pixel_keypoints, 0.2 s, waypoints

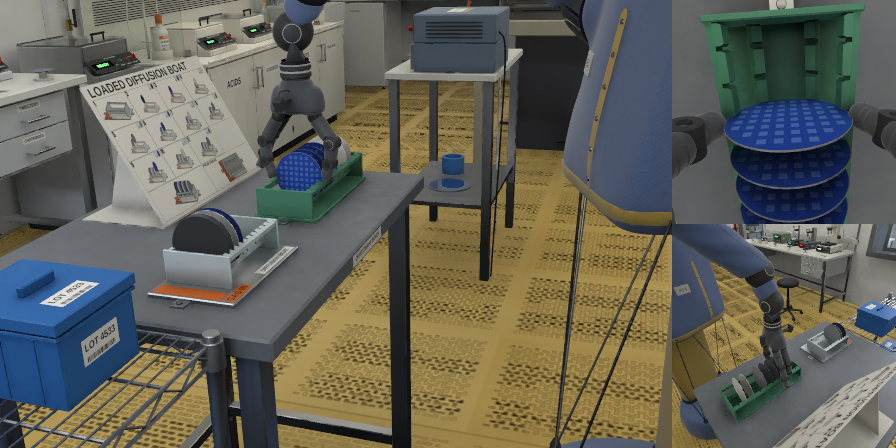R -68 -112 1567, 5 94 34, -88 -12 45, 116, tips 0 -57 177, 15 60 179, -15 103 172. Base. Camera 505, -4 -94 -34

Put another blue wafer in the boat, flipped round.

R461316497492410499439402495t500504500i500493500m500500500 B500500500
